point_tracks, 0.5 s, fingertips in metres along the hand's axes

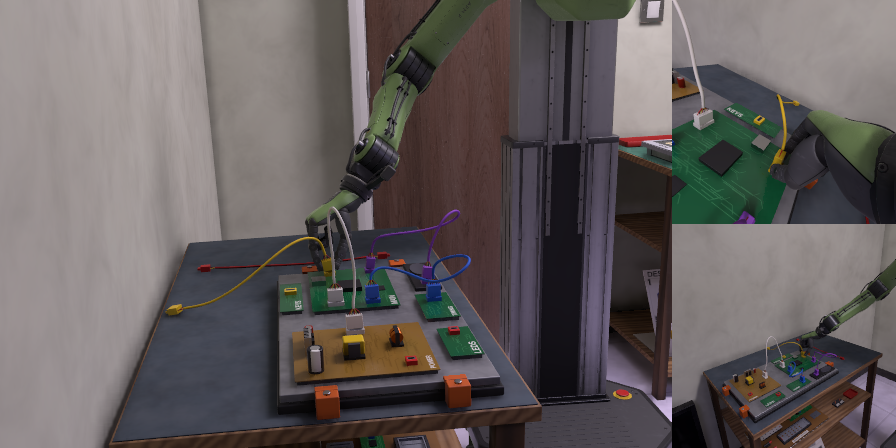R -12 72 1358, 5 100 -1, -97 4 -22, 2, tips 22 37 123, 16 65 126, 7 45 63, -10 43 56. Base. Camera 1271, -5 -96 -27
0: (325.6, 197.4, 1.360)
1: (334.5, 261.5, 1.361)
2: (322.7, 262.2, 1.356)
3 thumb: (0.022, 0.037, 0.123)
4 index: (0.016, 0.065, 0.126)
5 middle: (0.007, 0.045, 0.063)
6 ring: (-0.010, 0.043, 0.056)
base: (0.000, 0.000, 0.000)

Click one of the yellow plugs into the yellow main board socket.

0: (325.9, 197.8, 1.352)
1: (332.5, 261.9, 1.364)
2: (322.0, 262.5, 1.359)
3 thumb: (0.019, 0.054, 0.116)
4 index: (0.018, 0.048, 0.121)
